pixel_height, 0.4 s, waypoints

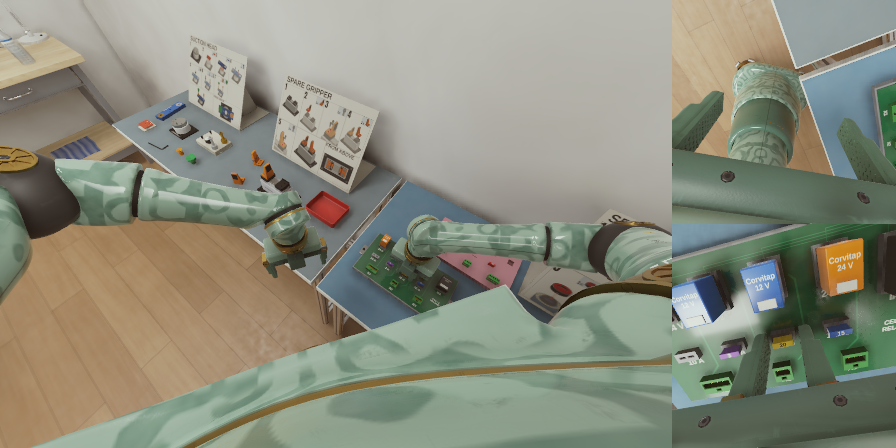R 201 657 275, 0 100 0, 79 0 -62, 29. L -91 544 246, 0 100 0, 95 0 30, 110. Base. Camera 701, 0 83 56, 100 0 0

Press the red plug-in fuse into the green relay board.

R411267076 L298265157
